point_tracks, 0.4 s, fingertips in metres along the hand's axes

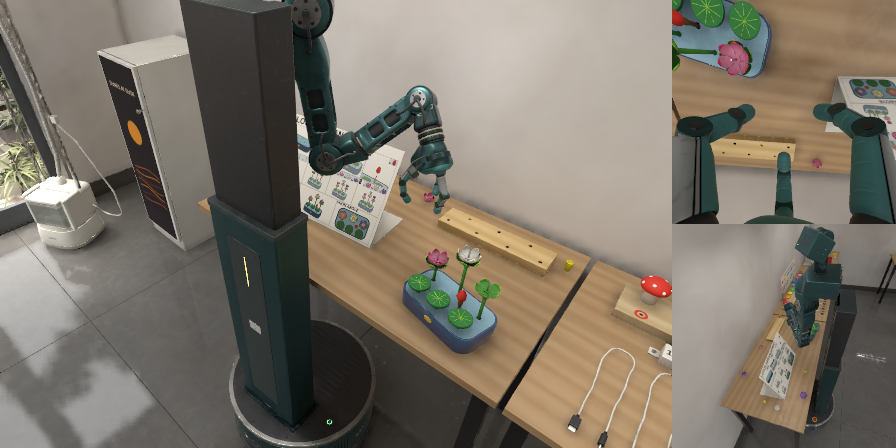R 232 -64 1109, 2 80 60, -38 -55 75, 78, tips 0 -47 152, 41 24 153, -41 24 153. Base. Camera 845, 1 -80 -61
0: (431.4, 155.8, 1.037)
1: (436.6, 207.9, 1.073)
2: (416.1, 188.4, 1.146)
3 thumb: (0.000, -0.047, 0.152)
4 index: (0.041, 0.024, 0.153)
5 middle: (-0.041, 0.024, 0.153)
base: (0.000, 0.000, 0.000)

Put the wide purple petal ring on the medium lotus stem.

0: (421.9, 123.4, 1.088)
1: (434.8, 171.3, 1.132)
2: (405.6, 159.3, 1.192)
3 thumb: (0.000, -0.046, 0.152)
5 middle: (-0.041, 0.024, 0.152)
